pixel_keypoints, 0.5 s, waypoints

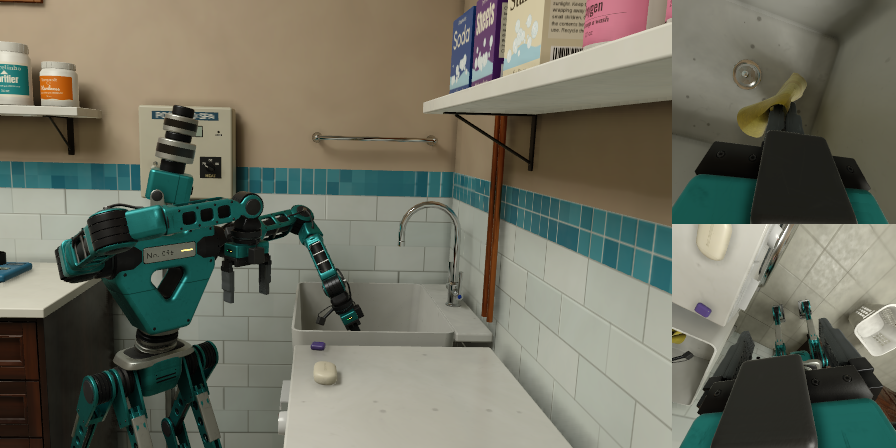R -210 163 1305, -3 99 15, -68 10 -72, 94. L 80 380 1788, 42 88 22, 15 18 -97, 6. Camera 1420, 3 -99 -15

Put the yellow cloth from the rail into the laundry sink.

R411527500 L509670508523724491524712513
